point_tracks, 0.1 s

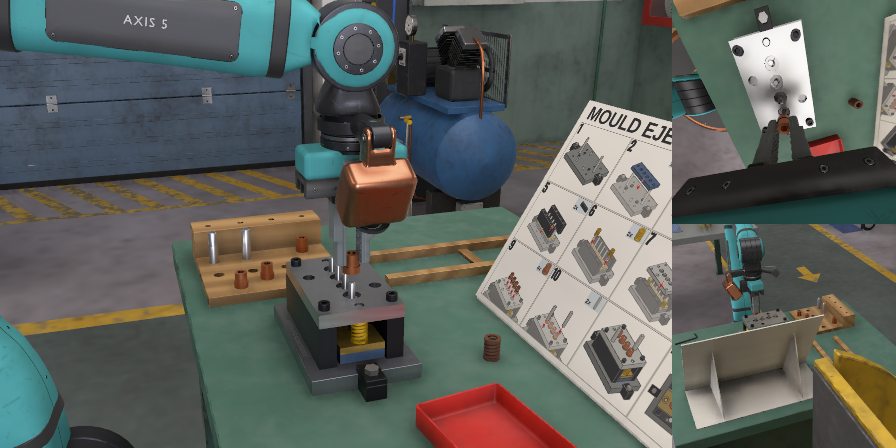R 17 31 791, 1 94 34, 96 -11 27, 16. Camera 431, -1 -94 -34
0: (349.9, 144.6, 0.750)
1: (334.8, 252.8, 0.786)
2: (365.6, 249.0, 0.795)

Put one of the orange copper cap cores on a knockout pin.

0: (349.7, 146.7, 0.751)
1: (341.3, 254.0, 0.789)
2: (358.9, 251.8, 0.794)
